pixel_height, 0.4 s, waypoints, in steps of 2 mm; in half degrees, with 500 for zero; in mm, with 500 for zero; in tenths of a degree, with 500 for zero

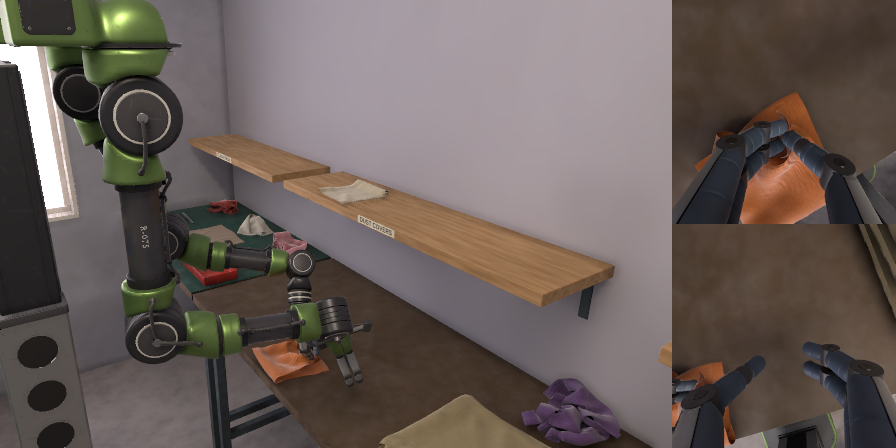R 33 739 1060, 27 94 19, 29 11 -95, 40, tips 0 -29 145, 12 28 147, -12 28 147. L -66 783 1205, 18 98 3, -18 6 -98, 0, tips 0 6 147, 12 -5 147, -12 -5 148. Base. Camera 1607, 0 33 94, 100 0 0

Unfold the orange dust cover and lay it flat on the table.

R349370434500500500499t500500500i500500500m500500500 L304337426496486496500t500481490i500512494m500517492 B500500500
